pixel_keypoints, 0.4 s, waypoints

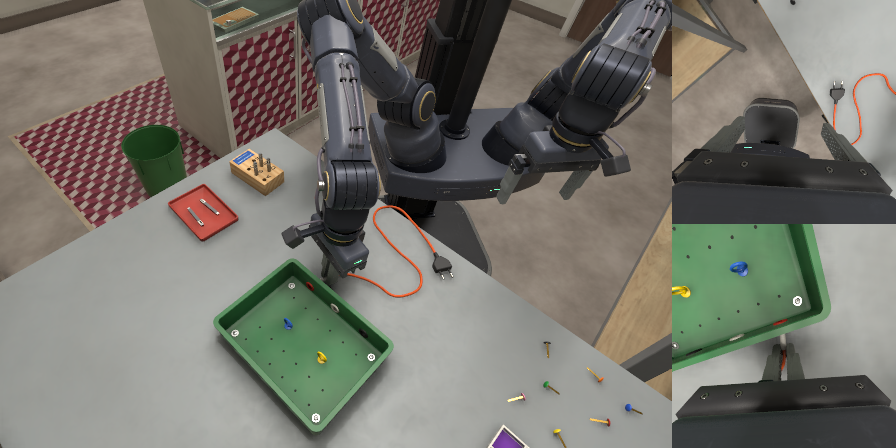R -11 94 752, -15 67 73, -54 -67 51, 7. L 348 -53 710, -6 63 77, -99 7 -13, 110. Camera 1462, 6 -63 -77

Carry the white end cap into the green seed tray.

R501511499494581500487569496 L731372500662457500731450500
